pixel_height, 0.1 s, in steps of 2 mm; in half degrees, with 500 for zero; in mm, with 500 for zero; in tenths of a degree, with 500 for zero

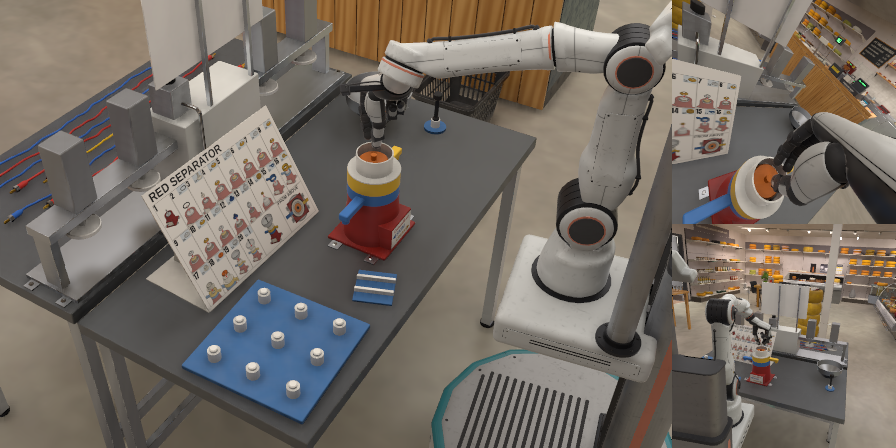R 86 1039 1522, 0 100 2, -17 -2 99, 13, tips 21 49 177, 33 84 178, 9 84 178, -14 57 92, -31 55 83. Base. Camera 2086, 0 65 76, 100 0 0

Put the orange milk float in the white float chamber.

R374134524500500500501t500500500i500500500m500500500r500500502l500500500
